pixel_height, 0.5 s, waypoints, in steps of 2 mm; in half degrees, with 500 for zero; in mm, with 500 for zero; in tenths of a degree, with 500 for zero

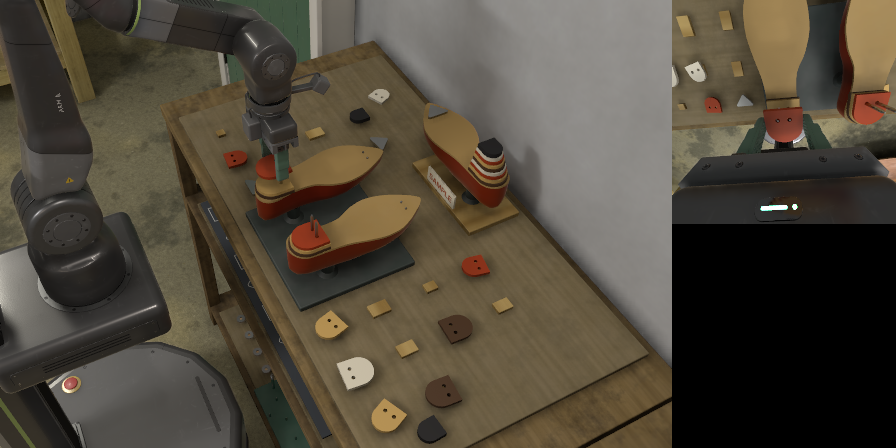R -104 889 913, 0 100 0, 45 0 -89, 52. Base. Camera 1919, 0 76 66, 100 0 0

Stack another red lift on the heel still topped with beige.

R275175498500500500489 B500500500
